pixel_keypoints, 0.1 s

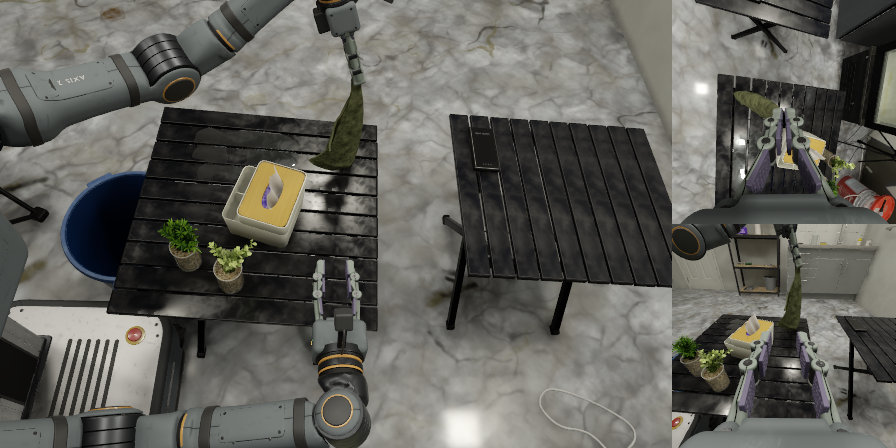R -1 79 781, -4 -78 63, 100 2 9, 34. L 41 -286 926, 26 68 69, 10 69 -72, 2. Camera 1470, 8 -49 -87

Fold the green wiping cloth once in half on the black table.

R504700519484596517517597517 L504200457523303445521299443
